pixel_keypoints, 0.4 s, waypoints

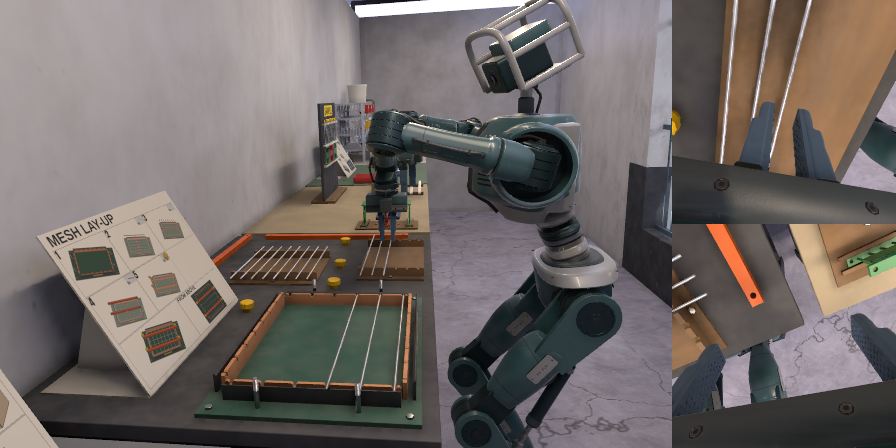R 236 -124 1748, 5 97 22, 35 -23 91, 110. L 144 35 1493, 5 97 22, 99 -1 -16, 18. Base. Camera 436, -5 -97 -22

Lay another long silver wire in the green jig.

R570387500 L549477506557539506544539506
